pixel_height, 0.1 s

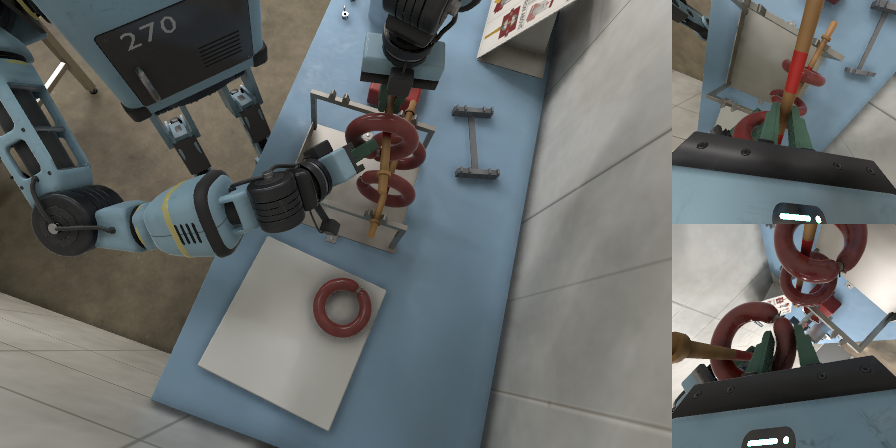R 73 587 336, 66 39 64, -57 81 9, 29. L 111 527 390, 0 100 1, 99 0 -11, 13. Base. Camera 851, 4 95 32, 100 -4 0

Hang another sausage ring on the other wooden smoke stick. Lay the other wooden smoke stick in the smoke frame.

R362148259500500500491 L388103324500500500487 B500500500
